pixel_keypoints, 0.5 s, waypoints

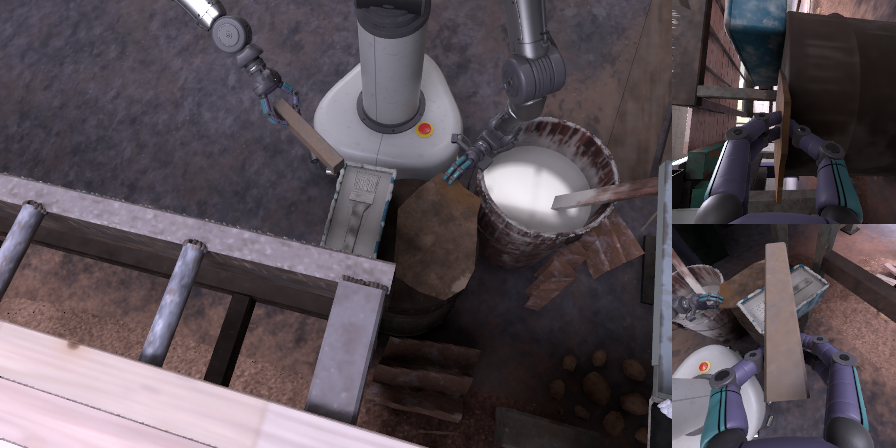R -86 -201 856, 55 76 35, -76 63 -16, 19, tips 0 -15 95, 8 15 96, -8 15 96. L 246 -94 998, -73 67 -11, 15 31 94, 0, tips 0 5 95, 8 -5 96, -8 -5 96. Camera 1320, -10 -36 -93

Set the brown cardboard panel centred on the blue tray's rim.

R414255501459334499448345502t500535474i500469479m500469480 L649381498612432482614422476t500469467i500528479m500527479
